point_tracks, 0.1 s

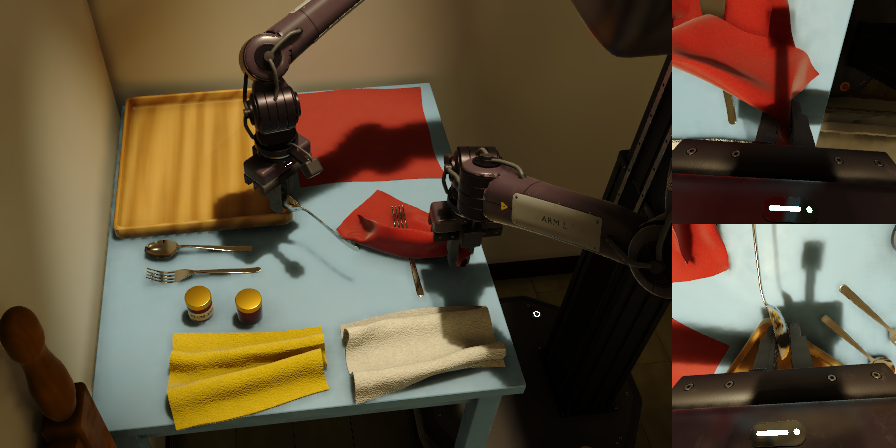R -95 -38 1299, 0 66 75, -68 55 -49, 12. L 208 55 1277, 0 66 75, 99 -9 8, 12. Base. Camera 1039, 0 -66 -75
0: (276.2, 150.0, 1.209)
1: (286.7, 196.1, 1.307)
2: (273.5, 206.1, 1.292)
10: (466.9, 207.8, 1.187)
11: (466.9, 254.6, 1.278)
12: (448.4, 256.4, 1.276)
base: (0.000, 0.000, 0.000)

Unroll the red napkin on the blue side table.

0: (277.3, 153.1, 1.208)
1: (288.1, 200.2, 1.304)
2: (274.3, 207.9, 1.292)
10: (466.9, 207.8, 1.187)
11: (465.9, 254.7, 1.278)
12: (449.3, 256.3, 1.276)
